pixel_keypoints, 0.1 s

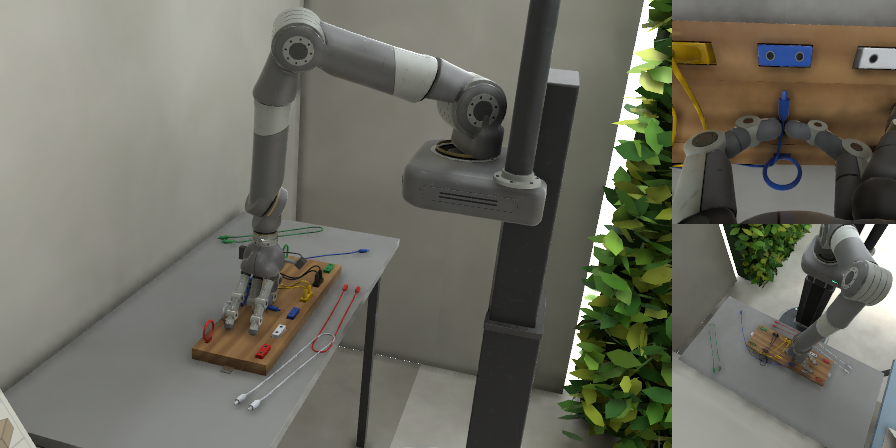R -175 204 1698, -6 93 37, -33 33 -89, 3, tips 0 -15 157, 30 124 157, 0 11 160, -30 125 157. Base. Camera 851, 6 -93 -37

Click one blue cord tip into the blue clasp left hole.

R428558501429622499426626502t500504500m500496500r500500500 B500500500
